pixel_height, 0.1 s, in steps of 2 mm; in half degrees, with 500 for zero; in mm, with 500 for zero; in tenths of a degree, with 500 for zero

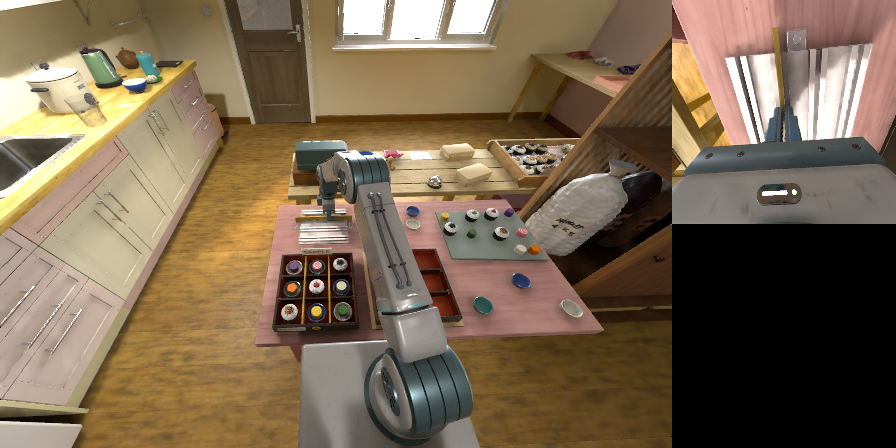R -30 733 693, 0 100 0, 4 0 -100, 3. Base. Camera 1569, 0 75 66, 100 0 0

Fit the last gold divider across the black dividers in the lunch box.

R328211433500500500497 B500500500
